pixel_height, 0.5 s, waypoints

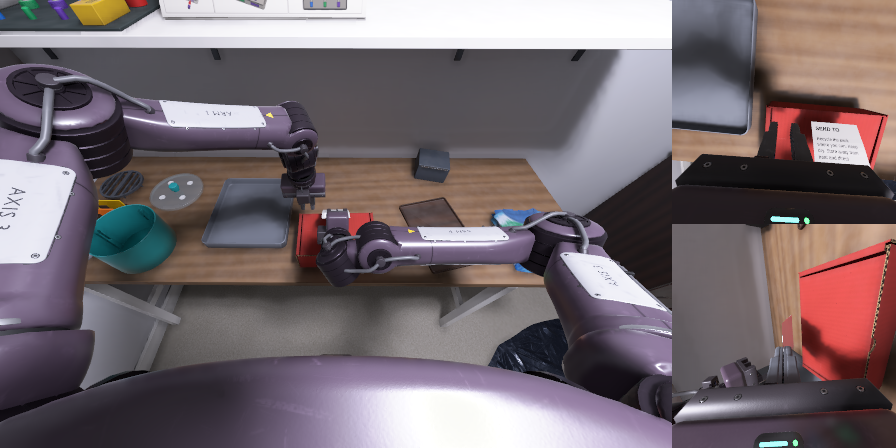R 1 489 366, -2 50 87, 1 87 -50, 0. L -84 528 443, -1 99 14, 100 0 2, 18. Base. Head 0 54. Camera 678, 0 82 58, 100 0 0

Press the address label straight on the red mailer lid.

R336225162 L309205148 B500500500 E500500
